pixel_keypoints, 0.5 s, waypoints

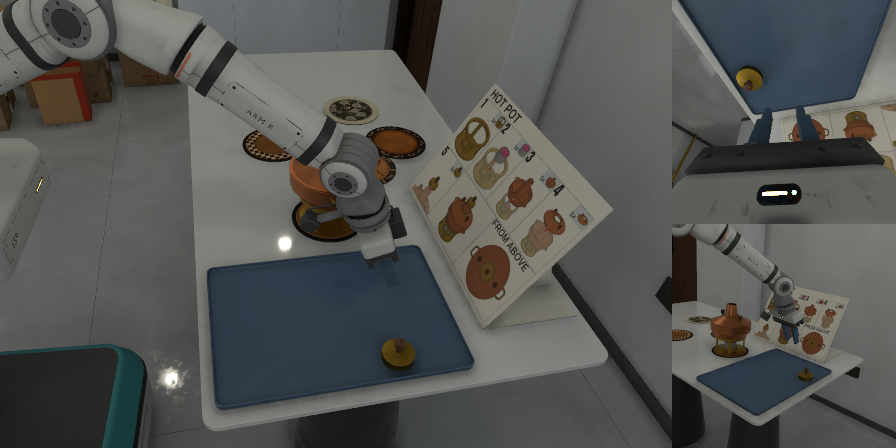R 88 75 886, 31 69 65, -10 -66 74, 34. Camera 771, 6 -75 -65

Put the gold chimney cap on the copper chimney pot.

R547589492569679490564639491
